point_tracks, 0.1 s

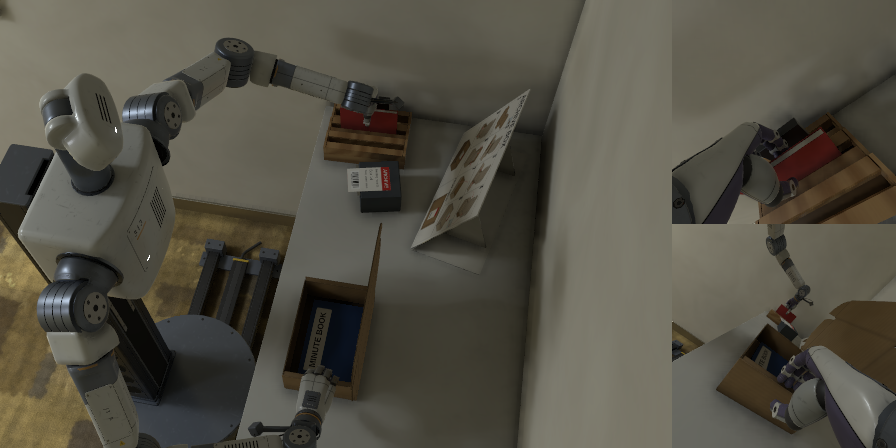R -49 374 1776, 12 12 99, 16 -98 10, 26, tips 15 26 124, 21 67 125, 4 67 126, -12 67 122, -28 69 109. L 92 -302 2161, 3 52 85, -17 84 -51, 31, tips 15 -24 124, 24 -70 125, 6 -70 125, -10 -40 66, -21 -39 59. Camera 1793, -3 -52 -85
0: (305.5, 391.6, 1.658)
1: (311.9, 396.5, 1.774)
2: (315.2, 376.4, 1.778)
3: (0.015, 0.026, 0.124)
4: (0.021, 0.067, 0.125)
5: (0.004, 0.067, 0.126)
6: (-0.012, 0.067, 0.122)
7: (-0.028, 0.069, 0.109)
10: (368.1, 85.7, 2.058)
11: (366.6, 121.8, 2.148)
12: (369.2, 107.8, 2.174)
13: (0.015, -0.024, 0.124)
14: (0.024, -0.070, 0.125)
15: (0.006, -0.070, 0.125)
16: (-0.010, -0.040, 0.066)
17: (-0.021, -0.039, 0.059)

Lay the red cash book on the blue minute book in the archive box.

0: (306.3, 392.6, 1.665)
1: (312.0, 397.9, 1.781)
2: (315.2, 379.0, 1.786)
5: (0.004, 0.062, 0.125)
6: (-0.012, 0.067, 0.121)
10: (368.7, 86.1, 2.059)
11: (367.1, 121.3, 2.149)
12: (369.5, 108.9, 2.172)
13: (0.015, -0.027, 0.124)
14: (0.024, -0.066, 0.125)
15: (0.006, -0.066, 0.125)
16: (-0.010, -0.040, 0.065)
17: (-0.021, -0.040, 0.059)
